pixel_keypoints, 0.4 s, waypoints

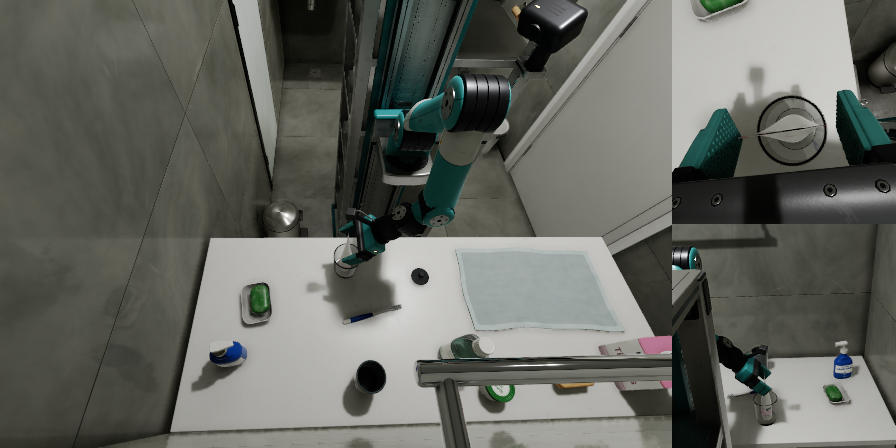R 34 60 840, -74 37 56, -5 -86 50, 82. Camera 915, 4 -51 -86

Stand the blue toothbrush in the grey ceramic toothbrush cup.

R569495443533549444527498448
